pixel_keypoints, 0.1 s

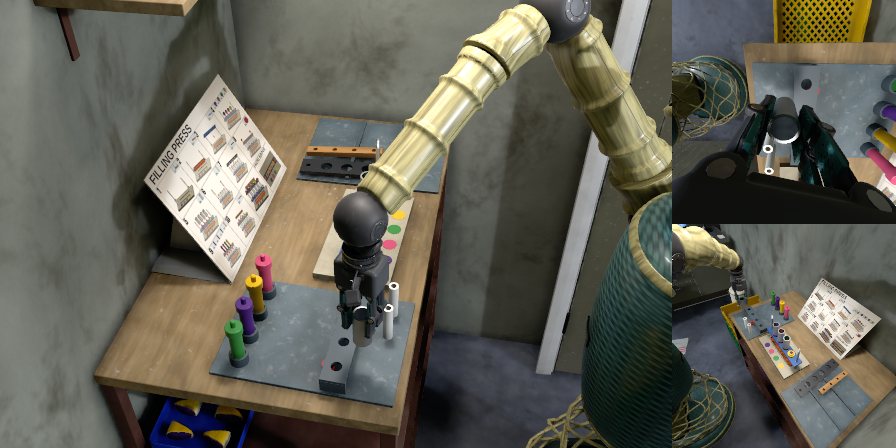R 47 166 1301, 3 75 66, -87 -30 39, 33. Camera 1140, -3 -75 -66

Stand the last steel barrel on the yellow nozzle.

R525523517538602517515590516
